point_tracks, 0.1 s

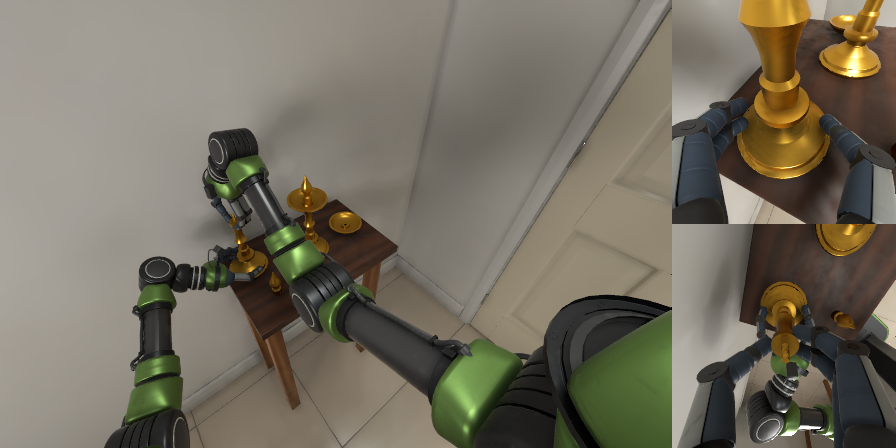R -268 -9 743, 1 75 67, 88 31 -36, 21, tips 0 -20 144, 12 18 146, -12 18 146. L -270 112 841, 41 -19 89, 85 42 -30, 79, tips 0 49 145, 12 -47 147, -12 -48 147. Base. Camera 1478, 0 -74 -67
0: (221.0, 181.3, 0.663)
1: (227.8, 217.3, 0.751)
2: (239.4, 222.0, 0.736)
3: (0.000, -0.020, 0.144)
4: (0.012, 0.018, 0.146)
5: (-0.012, 0.018, 0.146)
10: (212.9, 274.7, 0.734)
11: (257.6, 268.4, 0.826)
12: (232.4, 253.0, 0.856)
13: (0.000, 0.049, 0.145)
14: (0.012, -0.047, 0.147)
15: (-0.012, -0.048, 0.147)
base: (0.000, 0.000, 0.000)

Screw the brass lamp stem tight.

0: (220.9, 181.2, 0.662)
1: (226.0, 218.0, 0.747)
2: (240.4, 221.0, 0.738)
3: (0.000, -0.022, 0.144)
4: (0.012, 0.019, 0.146)
5: (-0.012, 0.020, 0.146)
10: (213.2, 275.6, 0.736)
11: (257.2, 269.2, 0.829)
12: (233.1, 254.4, 0.858)
13: (0.000, 0.048, 0.146)
15: (-0.012, -0.044, 0.147)
